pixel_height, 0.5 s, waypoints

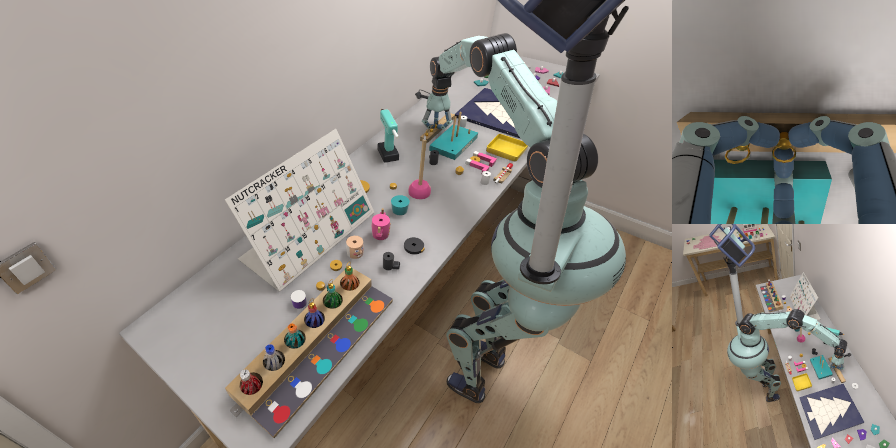R 343 950 1502, 0 100 0, 93 0 36, 11, tips 0 -13 132, 12 7 133, -12 7 133. Base. Camera 970, -4 70 71, 100 6 0

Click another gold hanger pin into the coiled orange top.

R435126020500500500489t500508495i489494492m511494492 B500500500
